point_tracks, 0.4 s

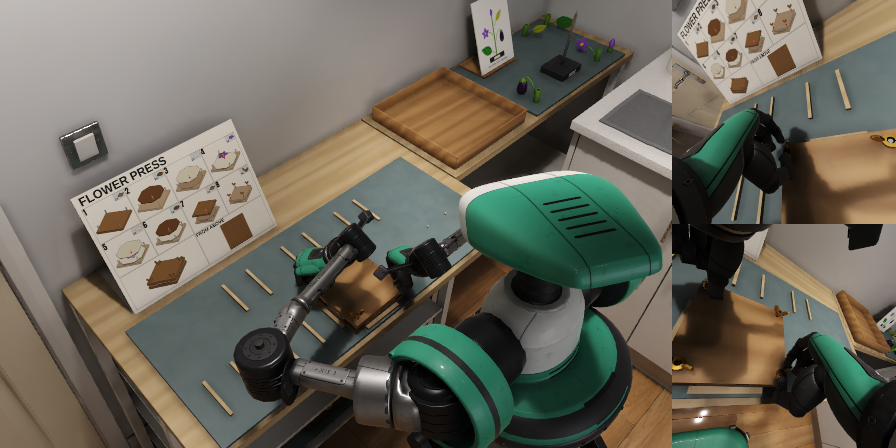R 141 138 1436, 0 70 71, -33 -67 66, 7, tips 18 31 107, 18 63 108, 7 43 74, -10 40 66, -22 39 59. L -47 134 1437, 0 70 71, 92 29 -28, 7, tips 17 -31 106, 18 -63 108, 6 -43 74, -10 -40 66, -21 -39 59. Base. Camera 1173, 0 -70 -71
0: (400.5, 247.8, 1.351)
1: (398.8, 287.4, 1.427)
2: (394.2, 278.8, 1.445)
3: (0.018, 0.031, 0.107)
4: (0.018, 0.063, 0.108)
5: (0.007, 0.043, 0.074)
6: (-0.010, 0.040, 0.066)
7: (-0.022, 0.039, 0.059)
10: (313.2, 246.0, 1.352)
11: (319.9, 283.1, 1.433)
12: (309.3, 279.4, 1.441)
13: (0.017, -0.031, 0.106)
14: (0.018, -0.063, 0.108)
15: (0.006, -0.043, 0.074)
16: (-0.010, -0.040, 0.066)
17: (-0.021, -0.039, 0.059)
base: (0.000, 0.000, 0.000)

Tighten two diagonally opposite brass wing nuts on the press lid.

0: (400.9, 247.6, 1.350)
1: (400.1, 287.7, 1.425)
2: (393.8, 278.1, 1.445)
3: (0.018, 0.028, 0.107)
4: (0.018, 0.066, 0.108)
5: (0.007, 0.043, 0.075)
7: (-0.021, 0.039, 0.060)
10: (313.2, 246.4, 1.353)
11: (319.9, 283.8, 1.434)
12: (309.8, 279.6, 1.443)
13: (0.017, -0.032, 0.106)
14: (0.018, -0.063, 0.107)
17: (-0.021, -0.039, 0.060)
